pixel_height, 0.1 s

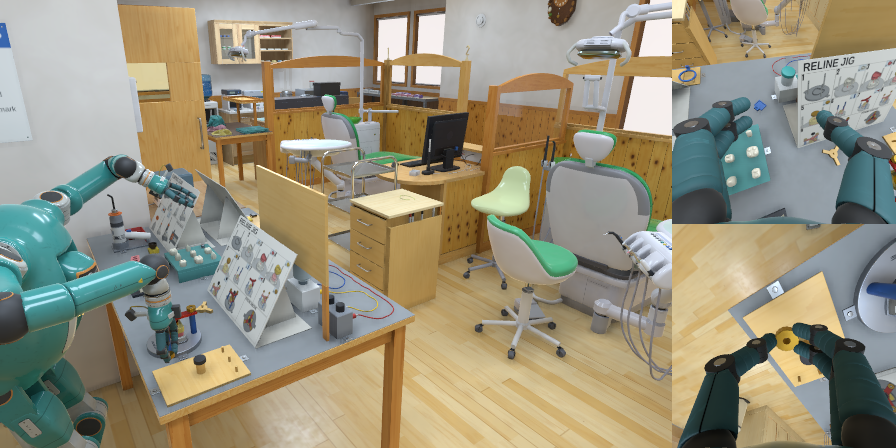R -427 705 973, 2 100 0, -13 1 99, 16, tips 0 -16 145, 12 17 147, -12 17 147. L -520 487 1554, 80 57 18, 25 -5 -97, 73, tips 0 46 145, 12 -45 147, -12 -44 147. Base. Camera 801, 0 35 94, 100 1 0

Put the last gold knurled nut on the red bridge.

R165342109500452500485t500513495i500490497m500490497 L189200314500500500501t500501500i500499500m500500500 B500500500
